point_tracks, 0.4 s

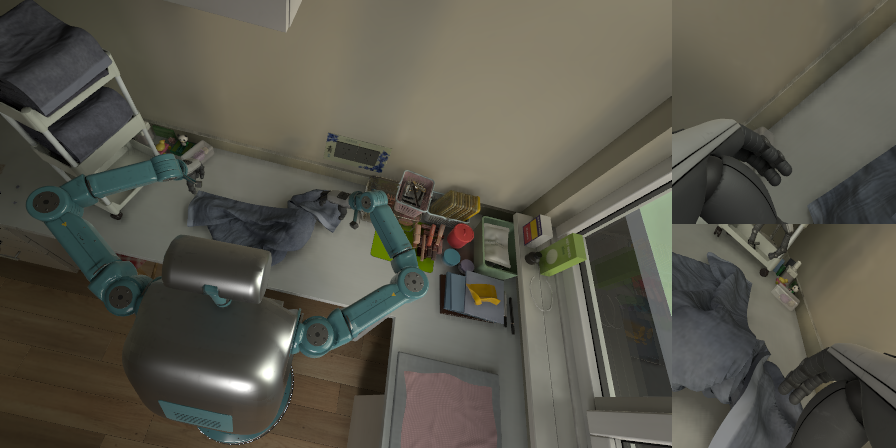R -16 -51 1225, -23 40 89, -77 -63 8, 70, tips 15 4 124, 21 89 126, 4 89 126. L -489 -144 1170, -15 52 84, -10 84 -54, 54, tips 15 -12 124, 21 -81 125, 4 -82 125. Camera 1928, 15 -46 -88
0: (338.5, 193.7, 1.119)
1: (340.0, 216.9, 1.222)
2: (321.3, 201.4, 1.229)
3: (0.015, 0.004, 0.124)
4: (0.021, 0.089, 0.126)
5: (0.004, 0.089, 0.126)
10: (188.3, 158.8, 1.069)
11: (192.4, 190.4, 1.151)
12: (199.2, 174.1, 1.190)
13: (0.015, -0.012, 0.124)
14: (0.021, -0.081, 0.125)
15: (0.004, -0.082, 0.125)

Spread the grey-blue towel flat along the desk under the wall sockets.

0: (338.6, 197.6, 1.138)
1: (340.6, 219.9, 1.241)
2: (321.5, 205.4, 1.248)
4: (0.021, 0.090, 0.125)
5: (0.004, 0.090, 0.126)
10: (189.9, 162.6, 1.099)
11: (193.2, 193.4, 1.179)
12: (200.9, 176.8, 1.221)
13: (0.015, -0.010, 0.124)
14: (0.021, -0.083, 0.125)
15: (0.004, -0.084, 0.125)
